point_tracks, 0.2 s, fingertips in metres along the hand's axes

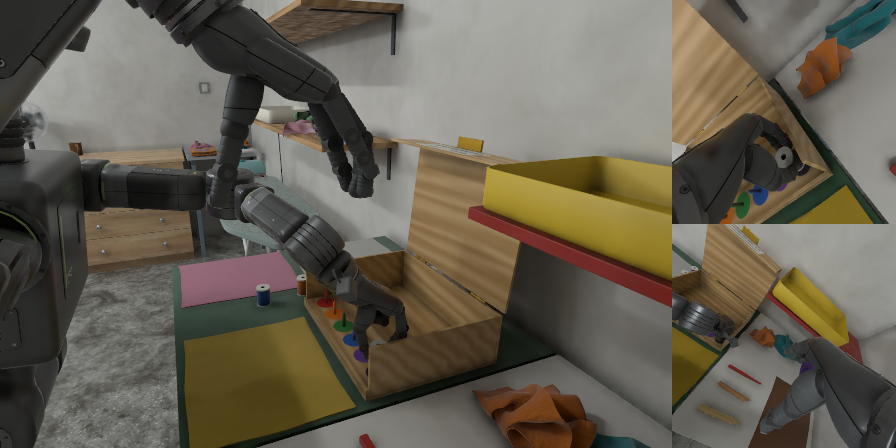R -41 -33 361, 0 95 32, 93 -12 35, 96, tips 15 -12 123, 21 106 124, 4 106 125, -13 107 122, -28 104 102. L 74 211 704, 1 95 32, -96 10 -27, 24, tips 16 -25 125, 24 -64 126, 6 -65 125, -10 -43 56, -22 -42 51. Base. Camera 492, -1 -95 -32
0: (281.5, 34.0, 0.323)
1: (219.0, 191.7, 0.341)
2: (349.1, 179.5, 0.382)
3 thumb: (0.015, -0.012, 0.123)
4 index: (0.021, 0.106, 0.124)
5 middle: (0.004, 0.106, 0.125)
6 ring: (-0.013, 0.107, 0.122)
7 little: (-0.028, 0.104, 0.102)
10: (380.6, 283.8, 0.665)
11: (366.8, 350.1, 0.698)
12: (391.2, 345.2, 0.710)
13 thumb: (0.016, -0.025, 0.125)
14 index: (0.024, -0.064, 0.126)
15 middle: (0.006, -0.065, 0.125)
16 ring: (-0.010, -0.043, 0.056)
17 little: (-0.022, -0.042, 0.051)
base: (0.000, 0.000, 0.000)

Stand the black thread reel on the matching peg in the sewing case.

0: (281.2, 34.0, 0.323)
1: (218.9, 191.8, 0.341)
2: (349.0, 179.5, 0.381)
10: (380.3, 287.2, 0.667)
11: (370.7, 352.4, 0.702)
12: (386.9, 349.1, 0.709)
13 thumb: (0.016, -0.037, 0.122)
14 index: (0.023, -0.059, 0.124)
15 middle: (0.006, -0.058, 0.122)
17 little: (-0.021, -0.042, 0.051)
